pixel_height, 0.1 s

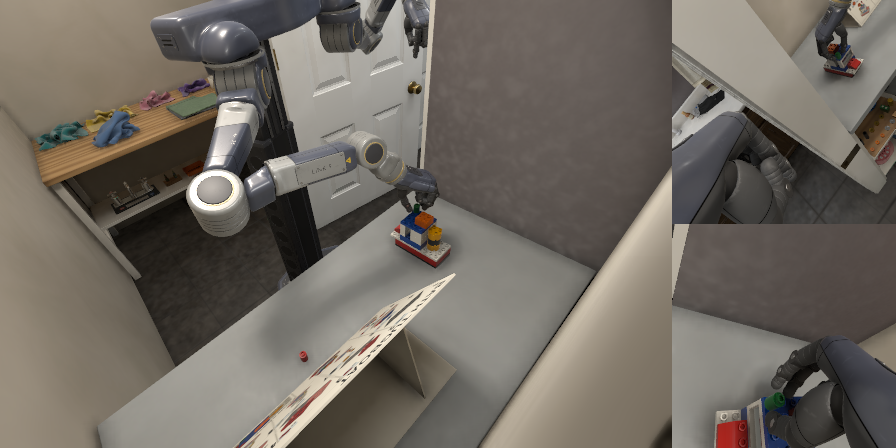R 138 533 620, 6 100 1, 97 -6 23, 21, tips 15 27 124, 24 65 126, 6 63 125, -10 42 58, -21 41 52. L 202 302 1046, 1 100 0, -33 0 95, 0, tips 21 -44 80, 17 -48 125, 6 -43 75, -10 -41 66, -23 -38 59. Base. Camera 651, -9 67 73, 99 13 0

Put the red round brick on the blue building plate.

R416205117500500500502t500500500i500502499m500503500r500499505l500499503 L415052349t501499500i500500500m500500500r500500500l500500500 B500500500
